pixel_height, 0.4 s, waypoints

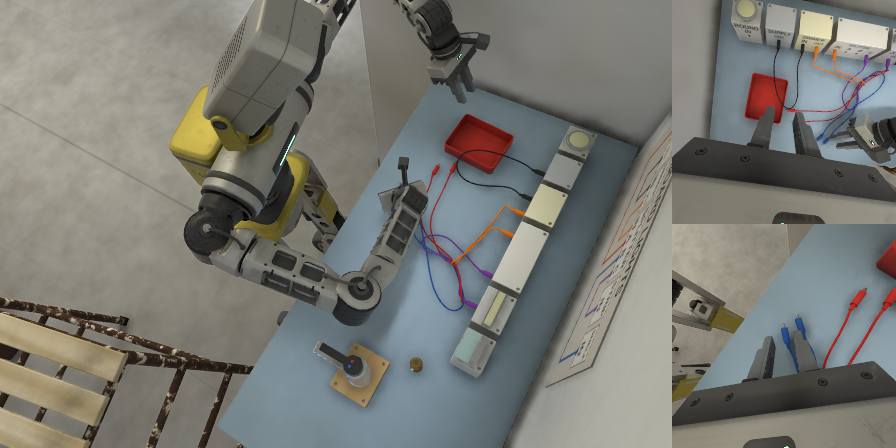R -12 1218 614, -16 82 55, 96 0 27, 27. L 160 1005 754, 36 90 -27, -60 0 -80, 27. Base. Camera 1274, -13 91 40, 99 14 0

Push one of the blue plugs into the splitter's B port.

R395195017500497500497 L464092268 B500500500
